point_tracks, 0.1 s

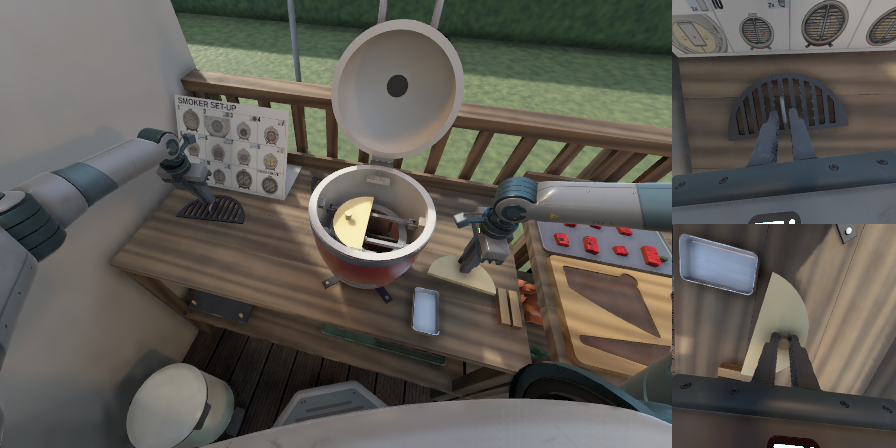R 349 110 726, 0 61 79, 15 -78 60, 17. L -429 -83 892, 3 44 90, 99 11 -8, 17. Base. Head -9 52. Camera 719, 0 -61 -79
0: (483.6, 238.9, 0.631)
1: (464.9, 269.8, 0.715)
2: (463.0, 257.9, 0.737)
10: (187.4, 176.7, 0.784)
11: (211.5, 198.6, 0.890)
12: (201.1, 197.5, 0.893)
base: (0.000, 0.000, 0.000)
head: (-0.164, 0.907)

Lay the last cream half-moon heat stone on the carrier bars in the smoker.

0: (497.4, 217.7, 0.570)
1: (473.4, 250.9, 0.660)
2: (474.6, 244.8, 0.671)
10: (187.3, 176.8, 0.784)
11: (211.4, 198.6, 0.890)
12: (201.0, 197.6, 0.893)
head: (-0.162, 0.906)
